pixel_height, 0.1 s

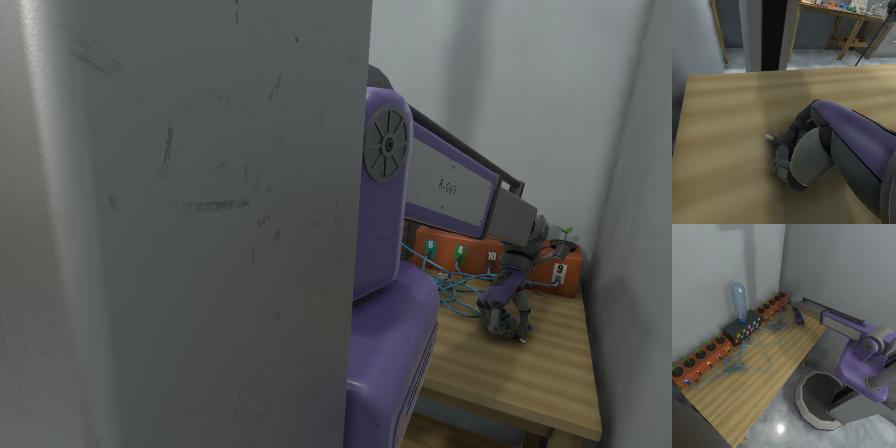R 361 448 749, 25 90 -36, -91 9 -41, 0, tips 18 36 104, 20 56 101, 6 33 81, -8 30 74, -17 31 65. Base. Camera 444, 1 30 96, 100 -5 0

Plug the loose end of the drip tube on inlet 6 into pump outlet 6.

R503328019507517497500t503524482i505481485m501499496r500499496l501499496 B500500500
